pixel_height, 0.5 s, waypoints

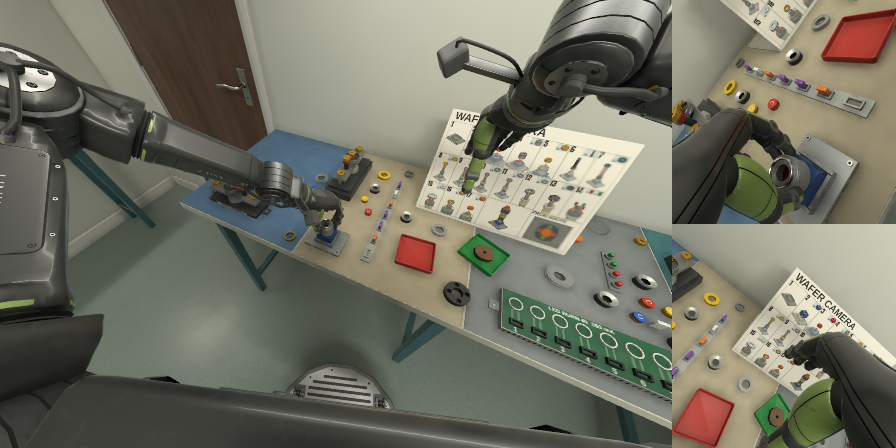R 238 241 330, 0 100 0, 42 0 91, 96, tips 15 -12 123, 21 106 124, 4 106 125, -13 107 122, -28 104 102. L -25 478 387, 0 100 0, -81 0 -59, 32, tips 15 -23 124, 24 -68 125, 7 -72 125, -10 -43 56, -22 -42 51. Base. Head 6 50. Camera 546, 0 77 64, 100 0 0

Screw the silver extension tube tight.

R470165305500500500500t500500500i500500500m500500500r500500500l500500500 L326225069499469500521t500510500i499486500m500490500r500500503l500501501 B500500500
